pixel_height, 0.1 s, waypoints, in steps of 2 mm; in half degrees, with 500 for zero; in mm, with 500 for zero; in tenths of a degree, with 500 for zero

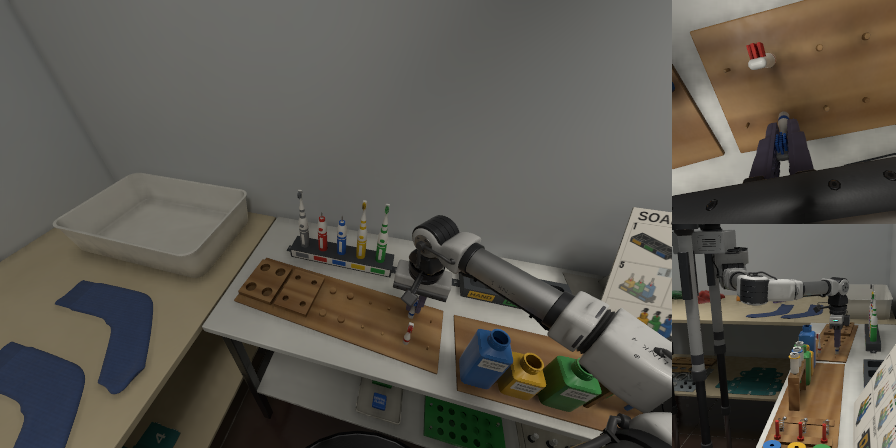R 183 576 378, 0 100 0, -94 0 35, 10. Base. Camera 1426, 0 65 76, 100 0 0

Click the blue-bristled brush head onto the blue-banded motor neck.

R393266465500500500490 B500500500
